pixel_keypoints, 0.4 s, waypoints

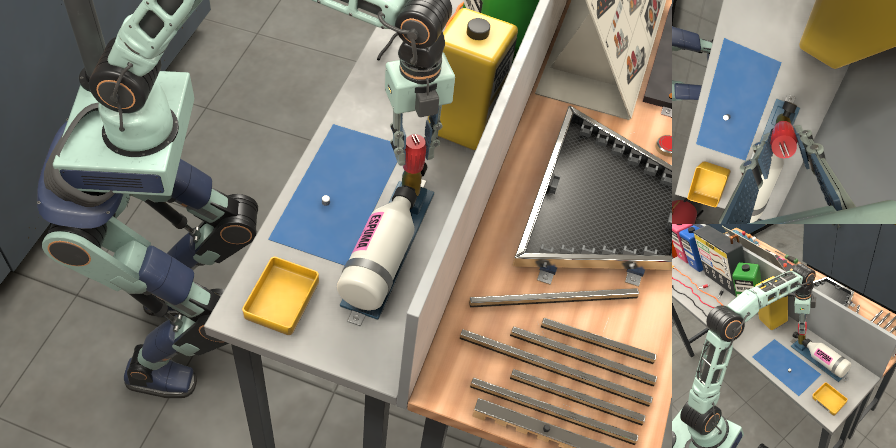R 133 -126 1495, 2 61 79, 97 -21 13, 36. Base. Camera 1278, -1 -60 -80

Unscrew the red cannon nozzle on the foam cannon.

R582310500571401494582373506 B500500500
